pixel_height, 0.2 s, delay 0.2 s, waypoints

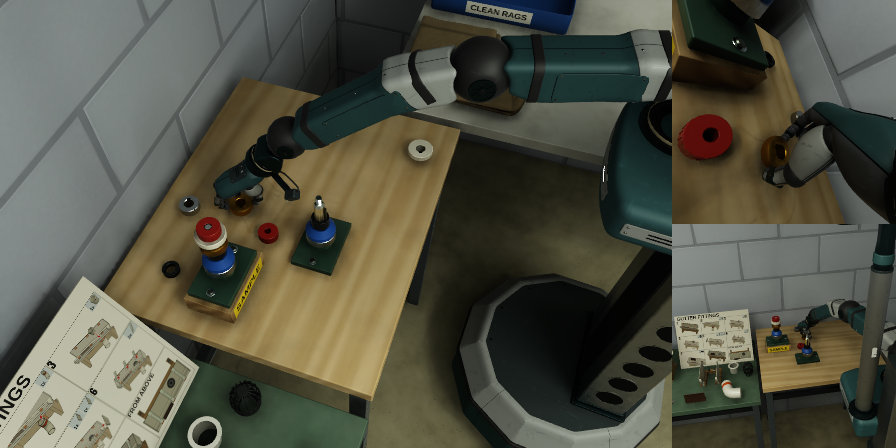R -217 1014 759, -4 97 22, -98 0 -20, 31, tips 15 13 124, 15 75 126, 6 44 67. Camera 1031, -1 82 57, 100 2 0

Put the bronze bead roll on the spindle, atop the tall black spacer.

R239201017473537500509t500495500i500509500m500499505
